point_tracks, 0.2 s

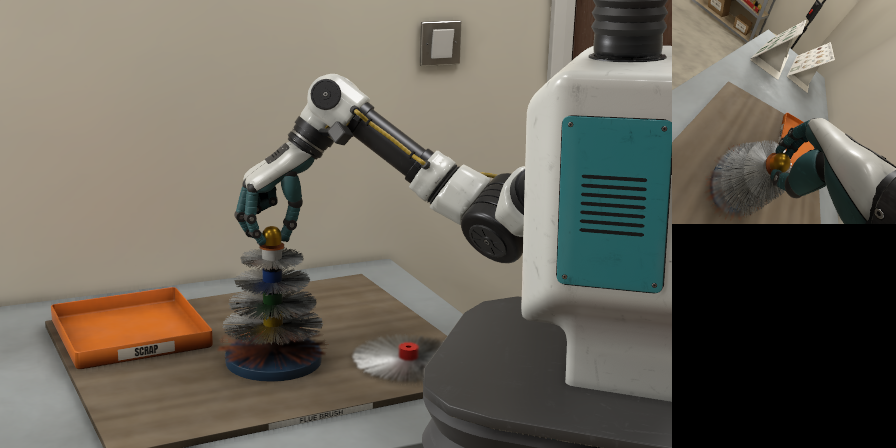R -97 15 1607, 0 95 30, -97 8 -23, 21, tips 16 29 124, 24 65 125, 6 65 124, -10 42 56, -22 42 51. Base. Camera 1468, 0 -96 -29
0: (269.2, 155.5, 1.571)
1: (284.4, 231.8, 1.611)
2: (257.4, 233.9, 1.602)
3: (0.016, 0.029, 0.124)
4: (0.024, 0.065, 0.125)
5: (0.006, 0.065, 0.124)
6: (-0.010, 0.042, 0.056)
7: (-0.022, 0.042, 0.051)
base: (0.000, 0.000, 0.000)

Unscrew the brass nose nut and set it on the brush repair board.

0: (269.0, 155.3, 1.572)
1: (277.5, 231.0, 1.615)
2: (263.6, 234.5, 1.599)
3: (0.017, 0.048, 0.118)
4: (0.023, 0.056, 0.122)
5: (0.006, 0.057, 0.122)
6: (-0.011, 0.043, 0.056)
base: (0.000, 0.000, -0.001)
